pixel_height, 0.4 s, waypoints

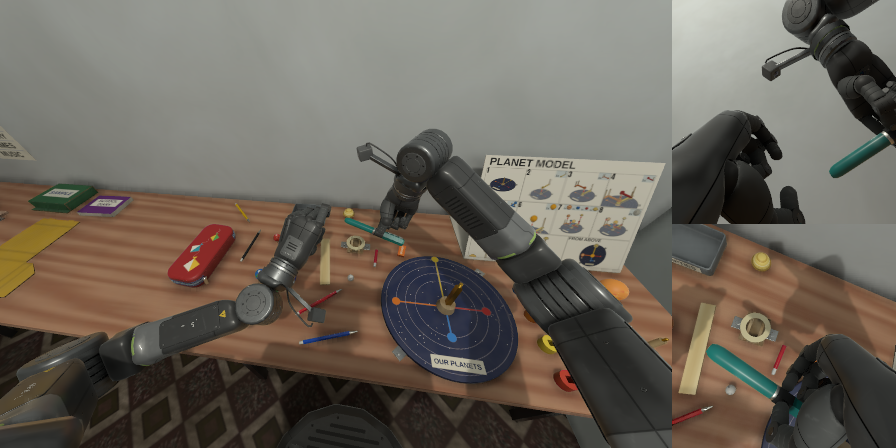R 95 400 364, -33 86 -39, 27 48 83, 5, tips 18 32 107, 18 60 108, 6 43 72, -10 40 64, -21 40 58. L -29 357 374, 37 30 88, -28 94 -20, 17, tips 17 -24 106, 17 -70 107, 6 -44 74, -10 -40 66, -22 -39 60. Head 9 38. Camera 553, -1 70 71, 100 2 0

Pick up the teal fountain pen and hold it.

R371237163494505503495t500504498i501495498m500500501r500500500l501500500 L328219197500500500501t500500499i500500500m500500501r500500499l500500500
